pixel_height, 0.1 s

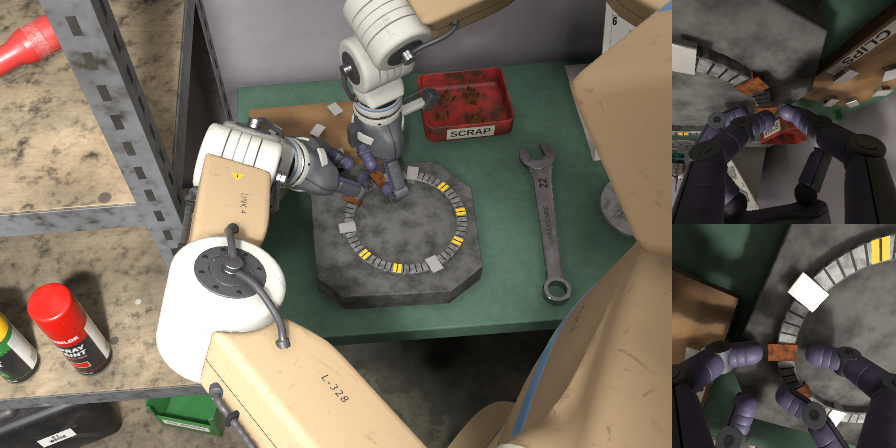R 10 858 636, 0 100 0, 43 0 -90, 31, tips 0 -24 130, 0 24 131. L -25 825 631, 48 74 47, -62 -9 78, 14, tips 0 15 146, 0 -15 147. Base. Camera 896, -5 83 55, 100 6 0

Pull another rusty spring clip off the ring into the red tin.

R378183032500500500491t500504499i500496499 L352170071500500500501i500500500 B500500500
